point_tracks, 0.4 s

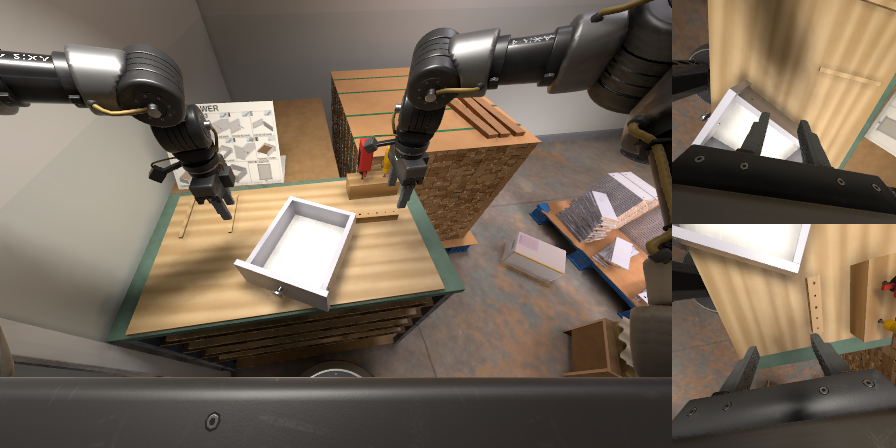R 158 -82 581, 0 62 79, -14 -78 61, 72. L -271 -41 561, 0 61 79, -14 -78 61, 40. Base. Head 0 52. Camera 1514, 0 -61 -79
0: (407.7, 151.2, 0.487)
1: (401.5, 204.2, 0.553)
2: (390.6, 179.6, 0.609)
10: (204.7, 168.2, 0.466)
11: (228.5, 198.2, 0.579)
12: (224.9, 216.0, 0.543)
base: (0.000, 0.000, 0.000)
head: (0.000, 0.909)

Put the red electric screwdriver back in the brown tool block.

done
